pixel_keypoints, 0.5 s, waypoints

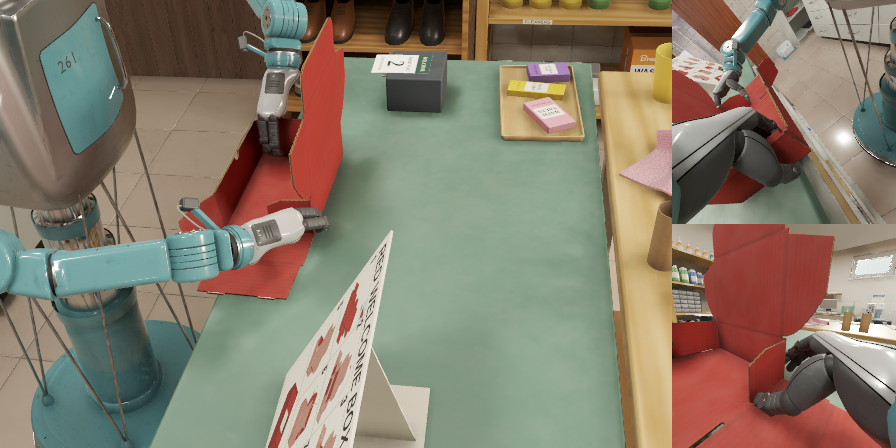R -67 10 1305, 22 8 97, 92 -35 -18, 59, tips 27 12 124, 21 88 125, 5 85 125. L -111 -154 1507, 7 73 68, 16 -68 72, 27, tips 15 -28 124, 21 -70 125, 4 -72 125. Base. Camera 1690, -7 -78 -62

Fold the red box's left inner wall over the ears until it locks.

R436503504435526503481499503t489495500i500498500m500500500 L444290506444367500438384501t500495500i500501500m500500500 B500500500
